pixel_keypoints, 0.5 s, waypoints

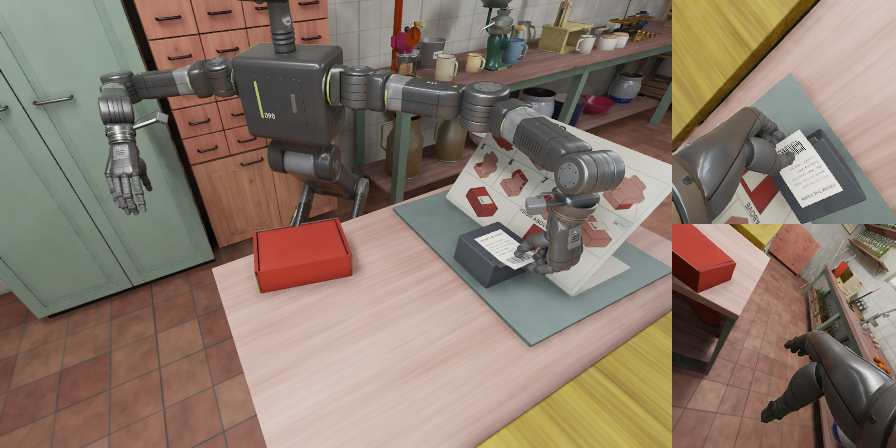R -494 -69 881, 6 83 56, 26 53 -81, 96, tips 15 -12 123, 21 106 124, 4 106 125, -12 107 122, -28 101 104. L 388 73 708, -22 29 93, -35 -91 20, 0, tips 15 -35 125, 16 -57 126, 6 -43 74, -10 -40 66, -22 -39 60. Base. Camera 1430, -4 -78 -62

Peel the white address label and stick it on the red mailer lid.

R290394500t500501500i501501500m500500500r500500500l499503498 L737532491685546491688556493t500489497i501510497m500500498r500500498l501500498 B500500500
